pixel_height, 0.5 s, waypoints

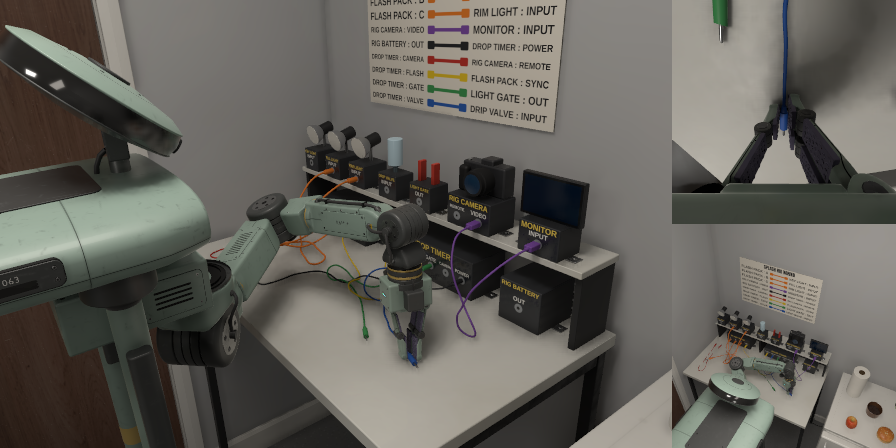R 103 610 861, 3 100 -8, 96 0 28, 10. Base. Camera 630, -2 37 93, 100 6 0

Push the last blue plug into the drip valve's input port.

R404315081500481500490 B500500500
